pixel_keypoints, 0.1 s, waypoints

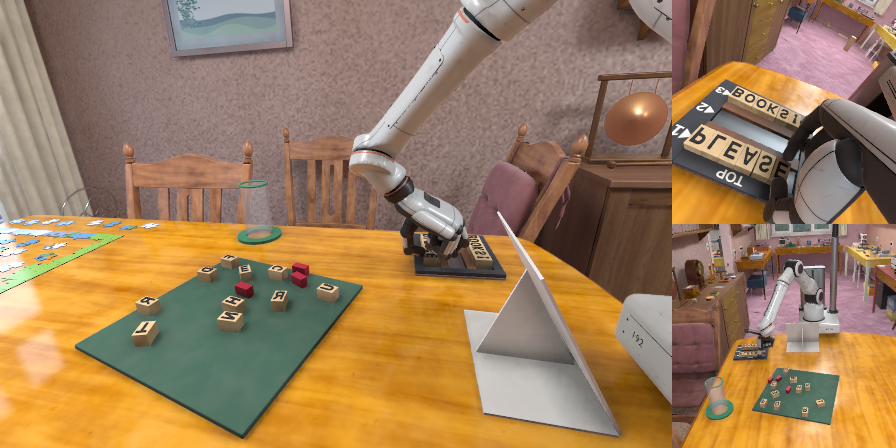R 228 80 773, 8 84 53, 97 5 -23, 16, tips 25 40 155, 25 91 157, 9 64 89, -14 60 80, -31 59 73. Base. Camera 376, -4 -94 -35

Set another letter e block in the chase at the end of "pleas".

R599484501588548500601550502t500499500i500501500m500499501r500500499l501500500 B501500500
